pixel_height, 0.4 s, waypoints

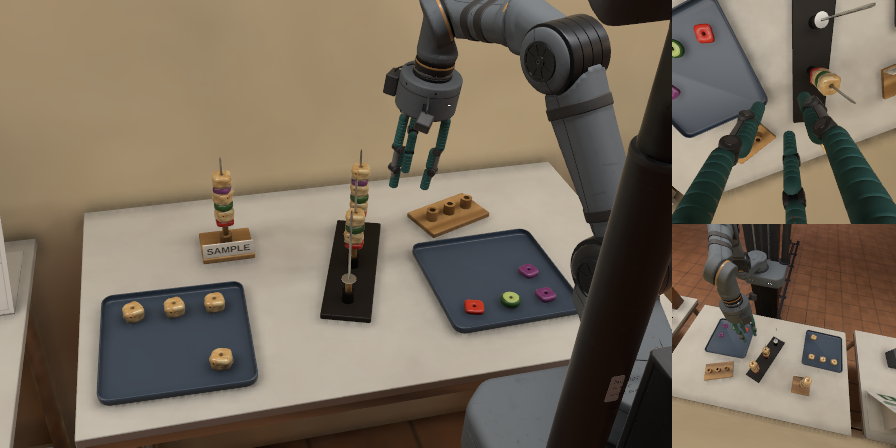R 143 723 1154, -11 99 5, -82 -6 -56, 47. Base. Camera 939, 1 58 81, 100 -2 0

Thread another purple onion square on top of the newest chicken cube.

R479211144498467492503 B500500500
